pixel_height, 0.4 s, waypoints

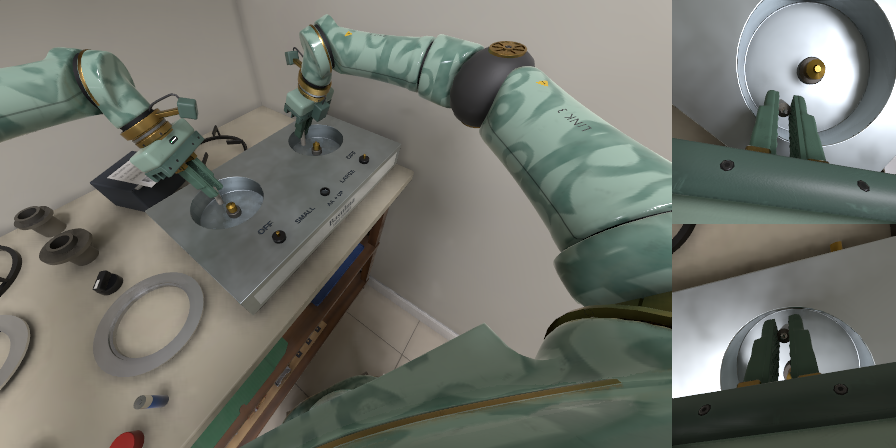R -91 326 551, -32 92 24, 61 1 79, 11. L -253 325 335, 40 91 -7, -13 -2 -99, 11. Base. Camera 404, 0 80 60, 100 0 0

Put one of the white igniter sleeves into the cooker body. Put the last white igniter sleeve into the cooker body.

R301131076500502500489 L212187078500499501489 B500500500
